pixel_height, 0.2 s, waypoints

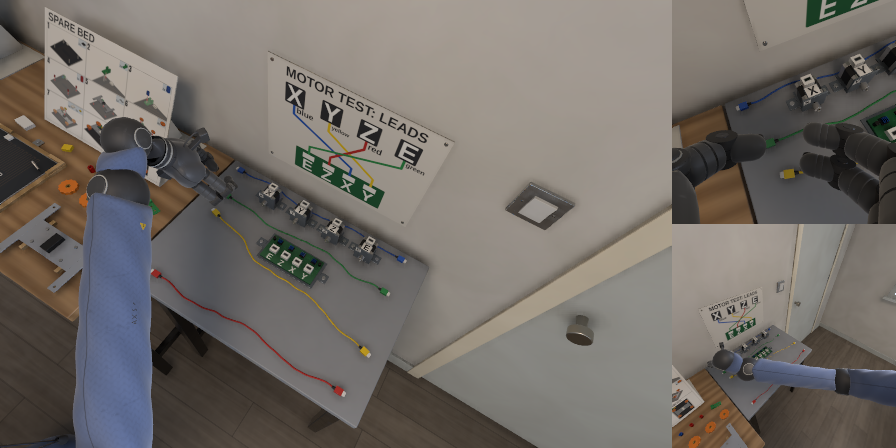R -174 698 561, 43 80 42, 58 12 -81, 31, tips 0 -27 159, 15 26 160, -15 26 160. Base. Camera 838, 12 83 54, 99 -15 0

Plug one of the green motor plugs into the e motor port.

R222177115497528523501t500500500i500501500m500501500 B500501500
